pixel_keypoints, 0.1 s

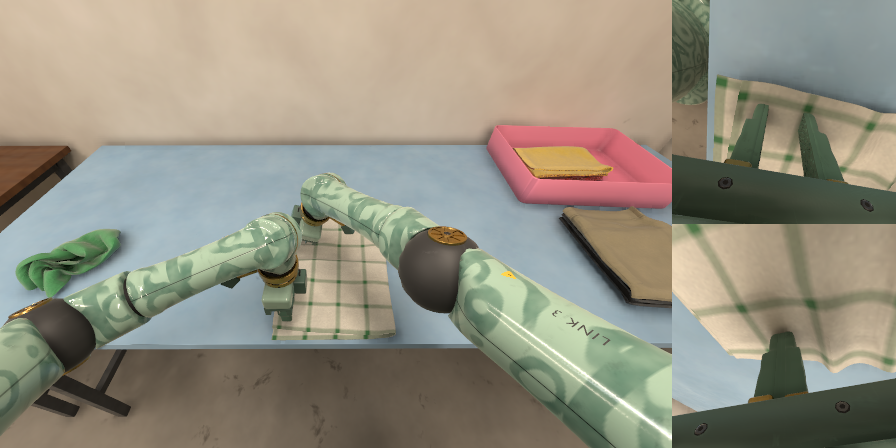R -85 24 722, -30 39 87, -10 89 -44, 0. L -100 172 577, -1 71 70, 1 -70 71, 30. Base. Head 0 45. Camera 545, 0 -71 -71

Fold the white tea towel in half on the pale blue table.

R477485504468507505466522501 L444575496453609496450642496 B500500500
